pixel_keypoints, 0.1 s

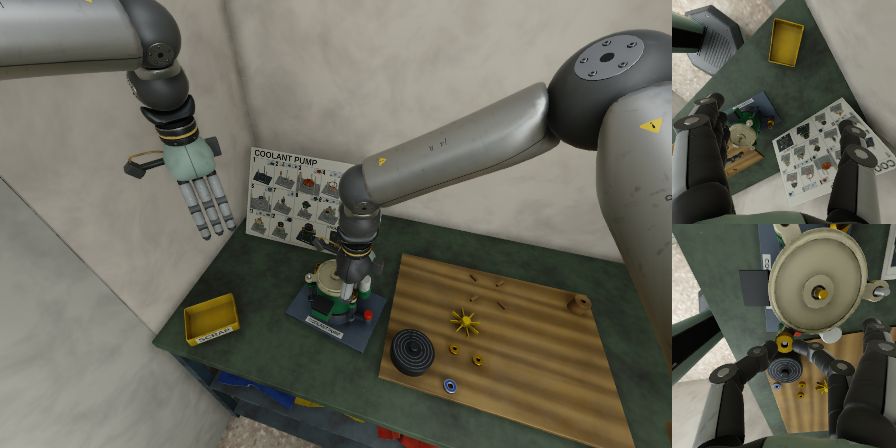R 38 151 681, -1 71 71, 40 -65 65, 16, tips 0 -16 144, 23 89 139, 0 17 146, -23 96 135. L -255 -39 593, 0 71 71, -51 -61 61, 126, tips 0 76 145, 23 -74 147, 0 -74 147, -23 -74 147. Base. Head -1 45. Camera 1619, 0 -70 -71

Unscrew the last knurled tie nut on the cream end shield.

R518545491513601497517588487t500503499i500500500m500492498r500500500 L351391500 B500500500
